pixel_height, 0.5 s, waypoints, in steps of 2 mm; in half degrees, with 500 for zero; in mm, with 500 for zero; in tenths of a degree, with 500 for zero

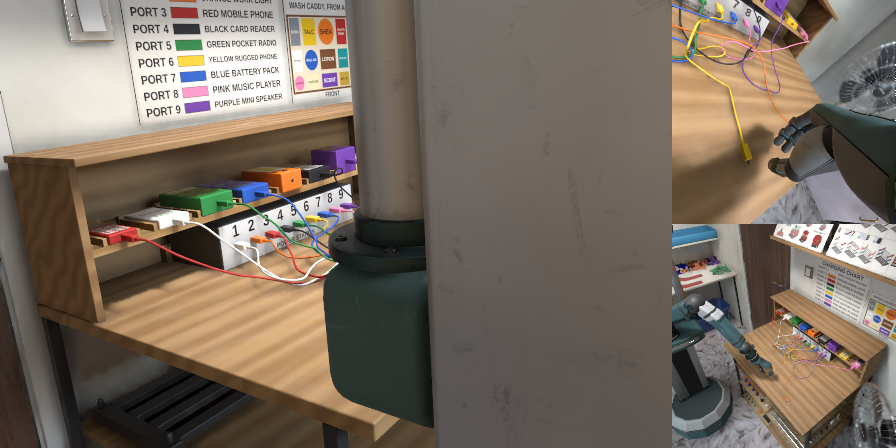R 254 274 942, 0 100 0, 4 0 100, 19, tips 15 30 124, 24 65 125, 6 64 125. Base. Camera 1117, -2 25 97, 100 8 0

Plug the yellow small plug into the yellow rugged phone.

R492246407505509509511t500494500i500505500m500505500 B499500500
